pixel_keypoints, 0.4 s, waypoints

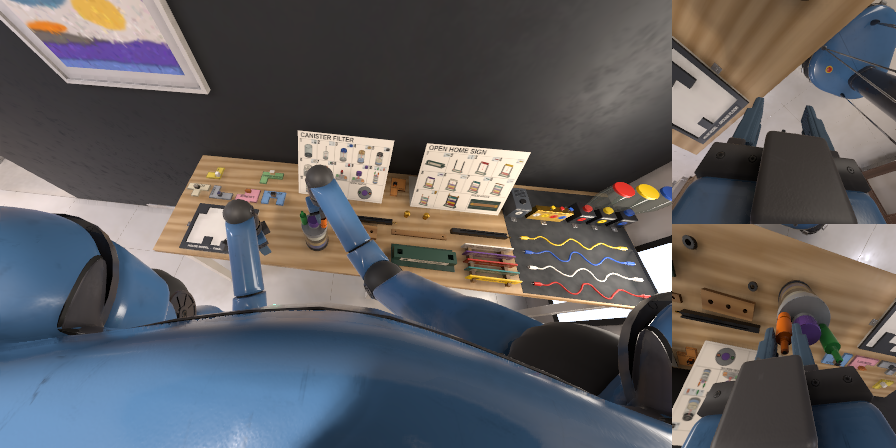R -47 -23 817, 0 46 89, -95 28 -15, 24. L -261 73 802, 0 46 89, 52 76 -40, 56. Base. Camera 947, 0 -46 -89

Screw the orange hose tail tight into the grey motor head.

R484463505491488503482491505 L416507500 B500500500
